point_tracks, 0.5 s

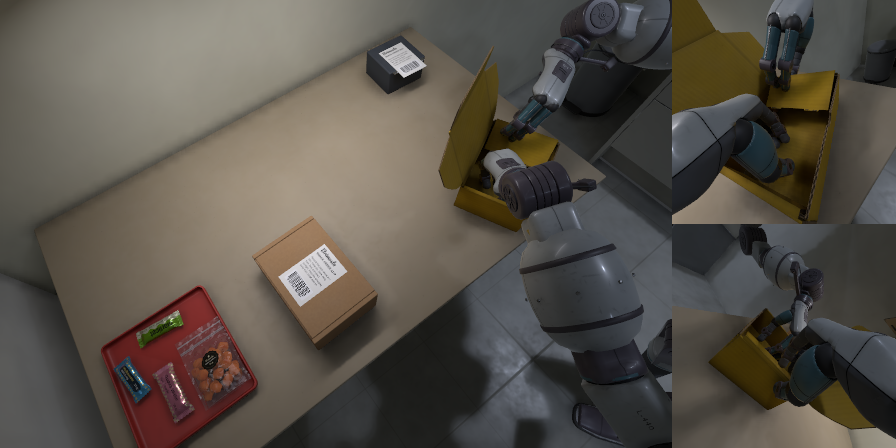R 418 -225 871, -41 55 73, -40 61 -68, 26, tips 22 35 153, 30 82 155, 6 81 154. L 377 -78 864, 21 39 90, 19 89 -43, 30, tips 21 -33 153, 30 -84 155, 6 -84 155. Base. Camera 776, -4 -45 -89
0: (555.9, 85.4, 0.784)
1: (513.7, 123.1, 0.887)
2: (512.2, 131.6, 0.856)
3: (0.022, 0.035, 0.153)
4: (0.030, 0.082, 0.155)
5: (0.006, 0.081, 0.154)
10: (507.8, 162.0, 0.756)
11: (500.9, 198.8, 0.853)
12: (492.9, 180.7, 0.875)
13: (0.021, -0.033, 0.153)
14: (0.030, -0.084, 0.155)
15: (0.006, -0.084, 0.155)
base: (0.000, 0.000, 0.000)

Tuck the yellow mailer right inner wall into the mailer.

0: (556.2, 101.7, 0.788)
1: (511.9, 127.9, 0.899)
2: (508.4, 137.7, 0.879)
3: (0.022, 0.039, 0.152)
4: (0.030, 0.078, 0.153)
5: (0.006, 0.080, 0.154)
10: (505.6, 164.3, 0.765)
11: (499.5, 201.0, 0.861)
12: (491.3, 182.3, 0.883)
15: (0.006, -0.086, 0.156)
